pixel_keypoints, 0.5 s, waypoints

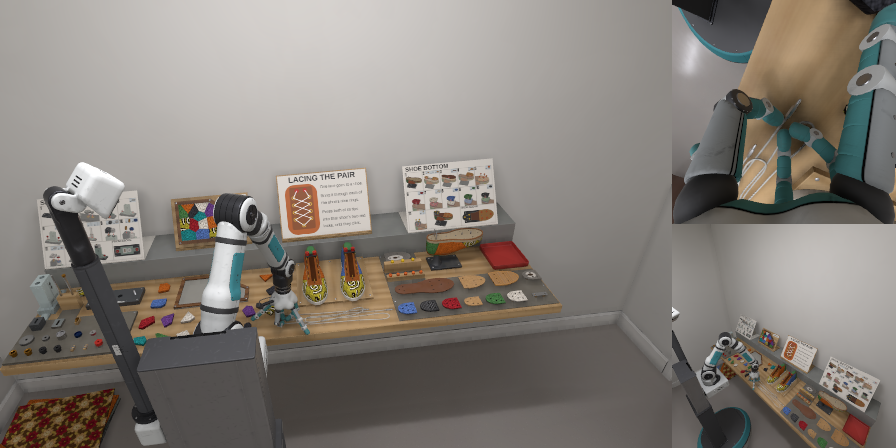R -200 377 1673, -3 89 45, 31 -42 85, 13, tips 0 -15 133, 111 -36 131, 8 12 133, -8 12 133, -111 -36 131. Base. Camera 1203, -5 -85 -53

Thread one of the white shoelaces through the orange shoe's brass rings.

R447611505446650507448646502t500500500i503499497m500499500r500499500l497499497 B500500500
